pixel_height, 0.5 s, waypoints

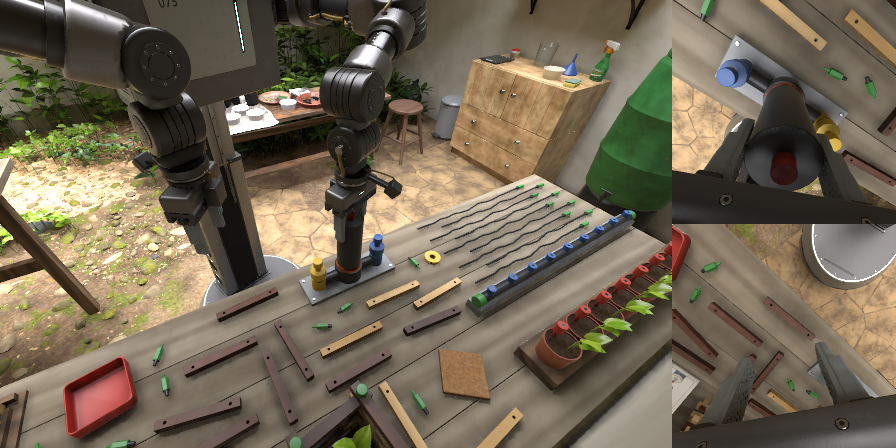R -227 385 403, 0 100 0, 11 0 99, 60. L 32 459 500, 0 100 0, -65 0 -76, 57. Camera 627, 0 67 74, 100 0 0

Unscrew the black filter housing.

R210233241 L349227168500368500490
